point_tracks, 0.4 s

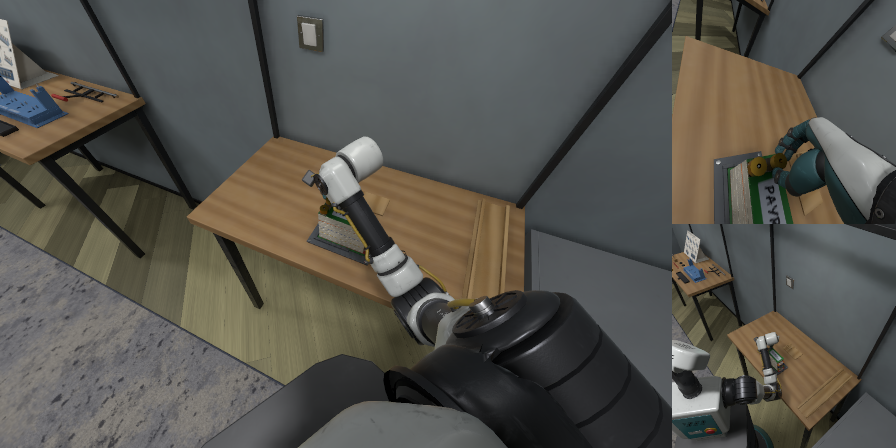R -13 -70 734, -1 64 77, -43 -70 57, 16, tips 14 31 124, 24 64 125, 6 62 125, -9 40 59, -21 40 54. Base. Head -34 49. Camera 660, 1 -64 -77
0: (330.0, 161.6, 0.641)
1: (333.0, 201.8, 0.723)
2: (327.4, 193.1, 0.744)
3: (0.014, 0.031, 0.124)
4: (0.024, 0.064, 0.125)
5: (0.006, 0.062, 0.125)
6: (-0.009, 0.040, 0.059)
7: (-0.021, 0.040, 0.054)
base: (0.000, 0.000, 0.000)
head: (-0.598, 0.849)

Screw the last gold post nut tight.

0: (329.2, 161.6, 0.641)
1: (332.5, 202.7, 0.721)
2: (327.0, 192.3, 0.746)
3: (0.014, 0.027, 0.124)
4: (0.024, 0.068, 0.125)
5: (0.007, 0.066, 0.125)
6: (-0.009, 0.040, 0.060)
7: (-0.021, 0.039, 0.054)
head: (-0.597, 0.849)
